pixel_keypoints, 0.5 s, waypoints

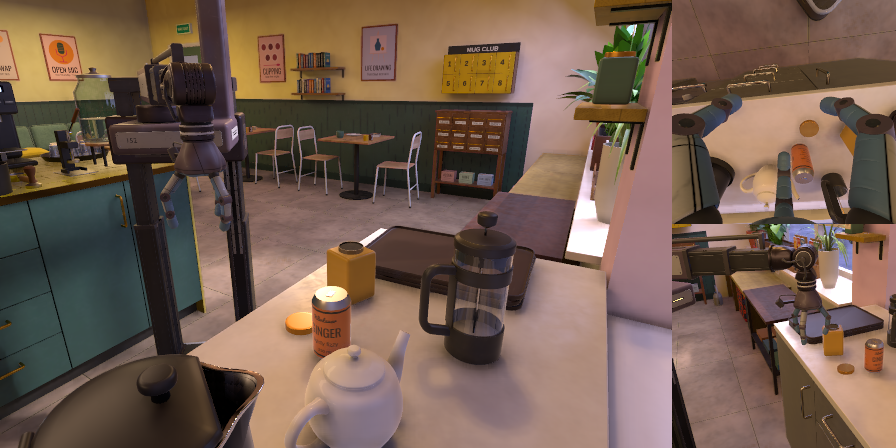R -252 -12 779, 0 95 33, 93 -12 34, 95, tips 0 -60 147, 46 27 147, -46 27 147. Camera 464, -1 -95 -33

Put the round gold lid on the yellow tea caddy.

R437401464418504454462489477t500512500i486492498m514492498
